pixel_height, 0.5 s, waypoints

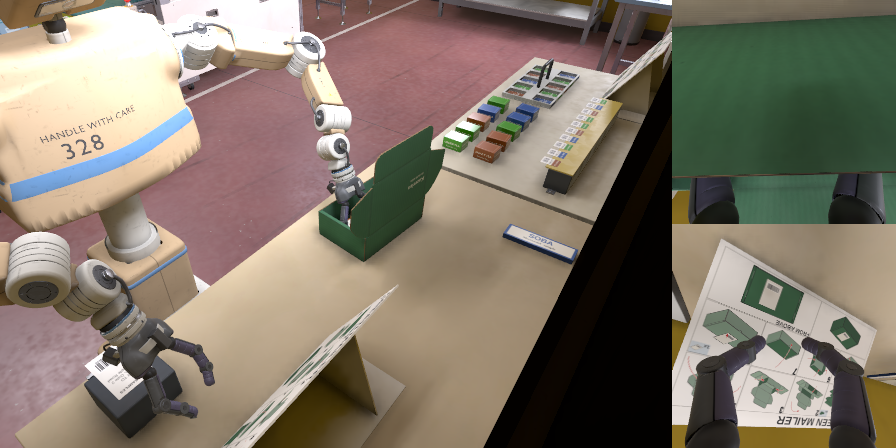R -220 674 394, 55 81 -19, 21 9 97, 42, tips 0 -30 146, 0 29 147. L 73 812 957, 35 87 -35, 70 0 72, 70, tips 0 42 146, 0 -44 146. Base. Camera 831, 0 64 77, 100 1 0

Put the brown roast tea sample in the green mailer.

R198393156500500500499t500500500i500500500 L364215063500500500499t500501500i500501500 B500500500
